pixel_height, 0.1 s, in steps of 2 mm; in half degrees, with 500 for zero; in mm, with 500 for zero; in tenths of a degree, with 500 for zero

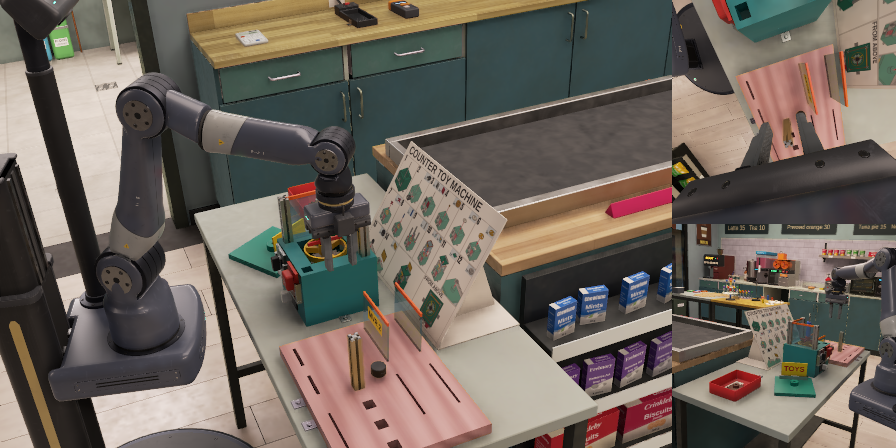R -47 784 1232, 0 100 0, 93 0 36, 35. Base. Camera 1805, -4 50 87, 100 7 0

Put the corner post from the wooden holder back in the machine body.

R345284499499500500500 B500500500
